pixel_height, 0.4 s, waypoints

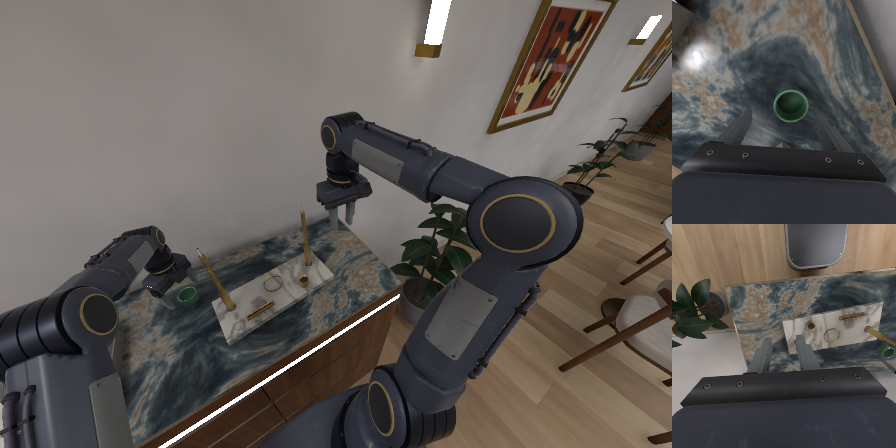R 15 368 441, 0 100 0, -85 0 -52, 34. L -485 622 404, 0 100 0, 22 0 98, 90. Base. Camera 687, 0 65 76, 100 0 0

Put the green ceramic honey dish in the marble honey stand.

R340222319500500499500 L182289056500502500500 B500500500
